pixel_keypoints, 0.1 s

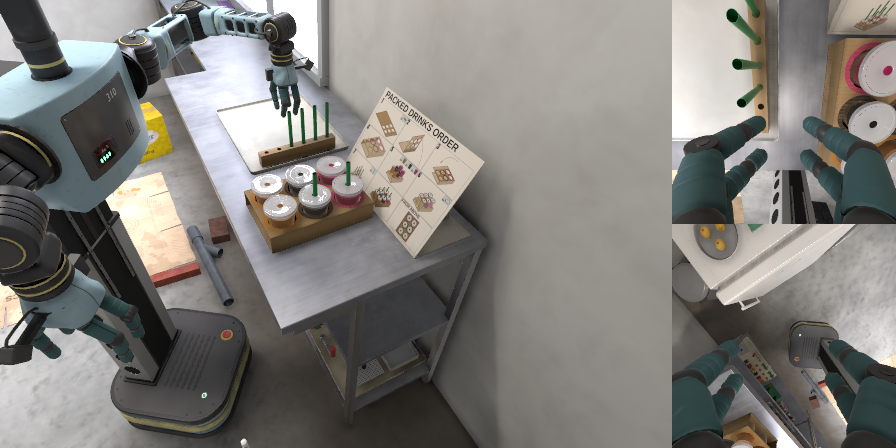R -334 162 558, -1 71 70, -100 -5 3, 84, tips 18 -50 132, 19 50 131, -19 50 131, -19 -50 131. L -147 -343 1186, -1 72 70, 45 63 -64, 34, tips 18 25 131, 19 -25 131, -19 -25 131, -19 25 131. Base. Camera 1698, 1 -71 -70

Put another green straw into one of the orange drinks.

R219595500297675500224669500i500500500m500500500r500500500 L443259533450324530442310533i500499500m500500500r500500500 B500500500
